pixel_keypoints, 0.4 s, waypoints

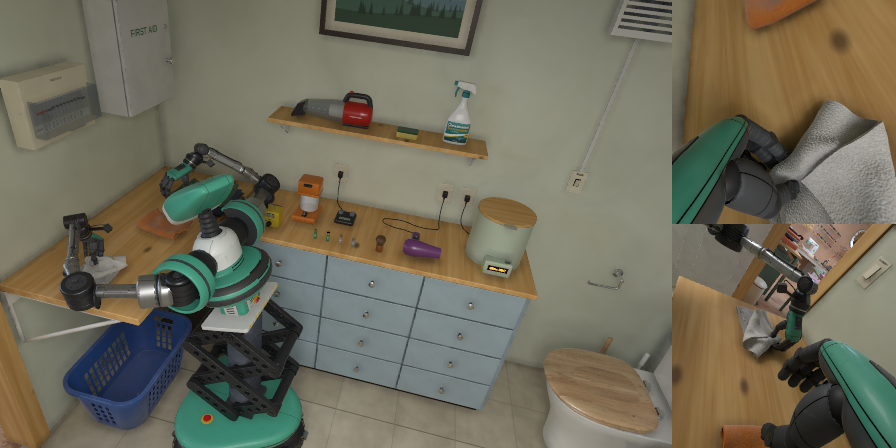R -665 -118 1858, -24 90 37, -64 14 -76, 50, tips 15 14 125, 21 79 125, 4 80 126, -13 80 122, -28 82 109. L -932 142 1747, -9 95 31, 7 31 -95, 10, tips 16 -35 124, 21 -60 125, 4 -59 126, -13 -56 122, -27 -56 109. Base. Camera 2011, 10 -85 -52

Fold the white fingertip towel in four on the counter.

R343416500348455502331457497t500500500i500500500m500500500r500500500l500500500 L257503490260547495261545489t503474489i499516494m500510496r500503499l500501500
